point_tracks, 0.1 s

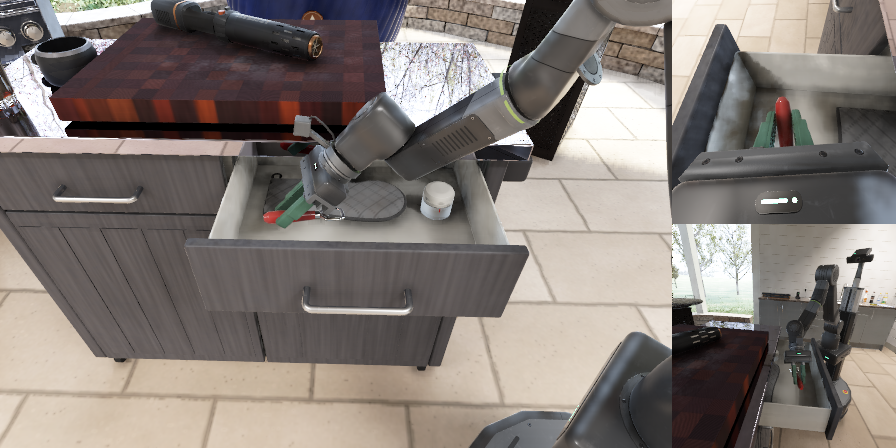R -89 -16 719, -70 59 40, -15 -66 73, 22. Camera 1298, 0 -74 -68
0: (331.6, 168.3, 0.671)
1: (283.7, 221.5, 0.704)
2: (282.3, 205.7, 0.734)

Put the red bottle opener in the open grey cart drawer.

0: (325.7, 189.1, 0.697)
1: (279.6, 235.7, 0.737)
2: (278.9, 227.6, 0.752)
